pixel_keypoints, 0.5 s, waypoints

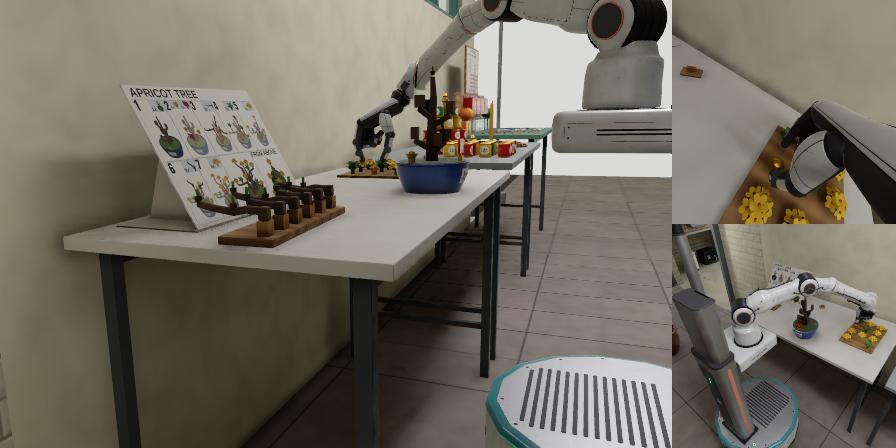R 119 -217 1841, -2 100 1, -95 -2 31, 28, tips 21 33 177, 21 102 178, 9 62 105, -14 57 94, -30 55 85. Base. Camera 945, -2 -98 -19

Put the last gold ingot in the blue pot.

R538354503543410504531410502t500507500i500492500m500500500r500500499l500500500 B500500500
